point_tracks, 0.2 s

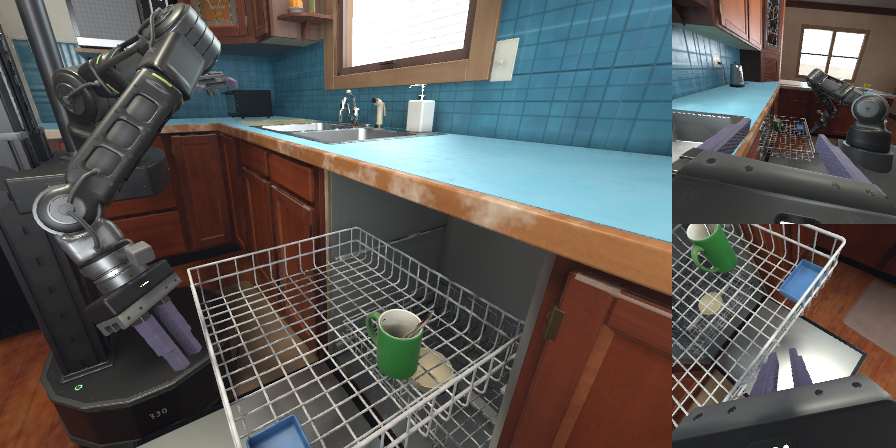R -238 206 473, 45 85 26, -19 38 -91, 20. L -407 -472 1029, 54 47 -70, -84 33 -43, 110. Camera 1031, -1 -92 -38
0: (136.7, 293.0, 0.442)
1: (192.2, 343.4, 0.491)
2: (175.8, 363.1, 0.455)
10: (208.3, 80.9, 1.112)
11: (197.2, 88.4, 1.001)
12: (235.4, 83.2, 1.057)

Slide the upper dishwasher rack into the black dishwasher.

0: (142.2, 291.7, 0.445)
1: (196.8, 341.9, 0.495)
2: (180.9, 361.4, 0.458)
10: (208.3, 80.9, 1.113)
11: (197.2, 88.4, 1.001)
12: (235.4, 83.2, 1.057)
